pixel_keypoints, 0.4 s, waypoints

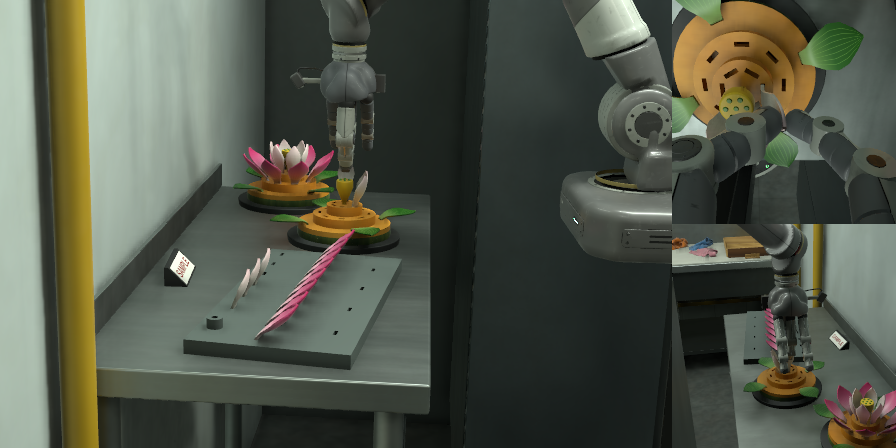R 19 -121 2017, -2 96 29, 10 -29 95, 0, tips 0 -13 176, 30 111 168, 0 10 179, -30 108 169. Base. Camera 527, 2 -97 -25

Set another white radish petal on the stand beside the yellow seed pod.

R511309501509409503510406500t500504499i500504497m500493498 B500500500
